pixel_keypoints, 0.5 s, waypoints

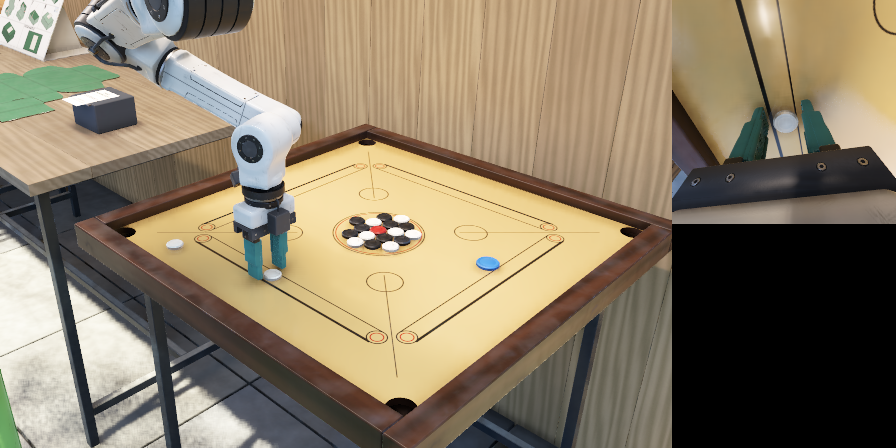R -118 70 1191, 0 89 46, 70 -32 63, 42. Base. Camera 626, 0 -89 -46

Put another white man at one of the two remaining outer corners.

R428469502421570506441556498 B500500500
